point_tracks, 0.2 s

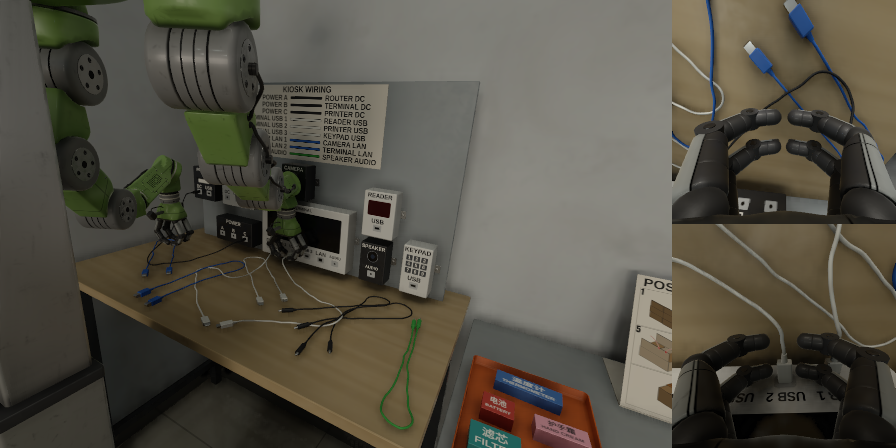R -167 116 1135, -3 94 34, -87 -19 46, 26, tips 19 -21 131, 18 21 131, -18 20 130, -18 -21 131. L -547 67 1127, -4 95 32, -94 -15 31, 5, tips 19 11 131, 18 -11 131, -18 -10 130, -18 10 131. Base. Camera 1336, 6 -96 -28
0: (285.6, 223.9, 1.095)
1: (291.7, 258.4, 1.125)
2: (280.9, 255.2, 1.146)
3: (0.019, -0.021, 0.131)
4: (0.018, 0.021, 0.131)
5: (-0.018, 0.020, 0.130)
6: (-0.018, -0.021, 0.131)
10: (170.2, 208.9, 1.089)
11: (171.3, 242.1, 1.131)
12: (177.2, 243.4, 1.123)
13: (0.019, 0.011, 0.131)
14: (0.018, -0.011, 0.131)
15: (-0.018, -0.010, 0.130)
16: (-0.018, 0.010, 0.131)
base: (0.000, 0.000, 0.000)

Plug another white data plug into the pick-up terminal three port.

0: (284.0, 221.1, 1.085)
1: (289.9, 255.8, 1.116)
2: (279.7, 252.8, 1.136)
3: (0.019, -0.020, 0.131)
5: (-0.018, 0.021, 0.131)
6: (-0.018, -0.020, 0.130)
10: (171.8, 211.2, 1.074)
11: (171.1, 244.2, 1.120)
12: (180.8, 246.8, 1.103)
13: (0.019, 0.021, 0.131)
14: (0.018, -0.021, 0.131)
15: (-0.018, -0.021, 0.131)
16: (-0.018, 0.021, 0.131)
